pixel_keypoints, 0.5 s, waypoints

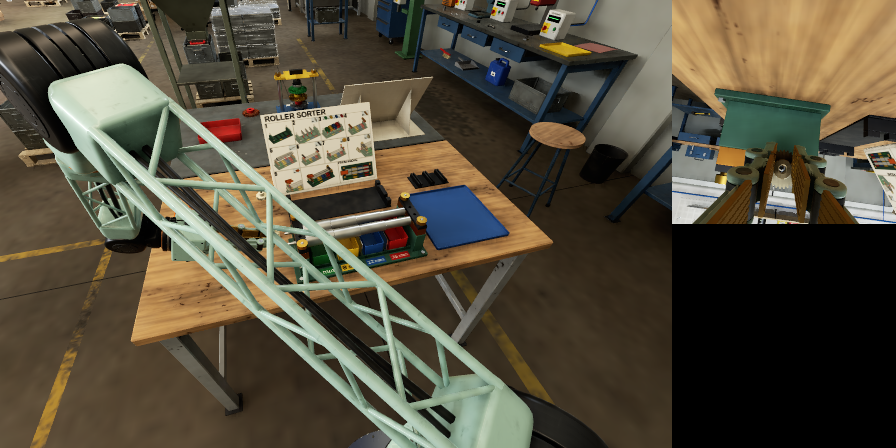R -203 43 863, 91 7 41, -26 -68 69, 19. Base. Head -15 45. Camera 738, 0 -71 -71

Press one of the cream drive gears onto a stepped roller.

R388517500432524508432516493 B500500500 E500500
